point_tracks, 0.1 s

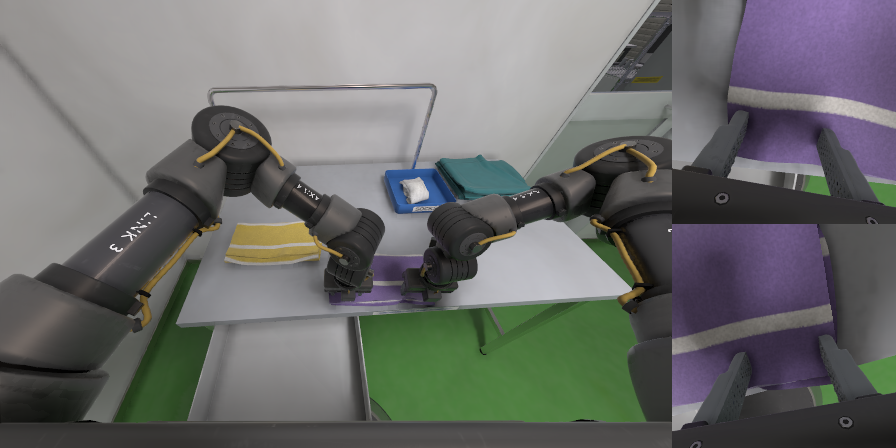R 221 184 613, 1 52 85, 100 1 -2, 62. L 28 184 614, 0 52 86, 100 1 -1, 63. Base. Head 0 47. Camera 1403, 0 -68 -73
0: (431.5, 276.5, 0.510)
1: (400.7, 290.0, 0.614)
2: (430.7, 290.5, 0.612)
10: (347.4, 276.3, 0.511)
11: (360.5, 290.2, 0.613)
12: (330.2, 289.8, 0.614)
base: (0.000, 0.000, 0.000)
head: (-0.001, 0.822)

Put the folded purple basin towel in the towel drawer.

0: (431.5, 276.7, 0.510)
1: (400.7, 290.1, 0.613)
2: (430.7, 290.6, 0.612)
10: (347.1, 276.5, 0.511)
11: (360.1, 290.2, 0.613)
12: (330.9, 289.9, 0.614)
head: (-0.003, 0.822)
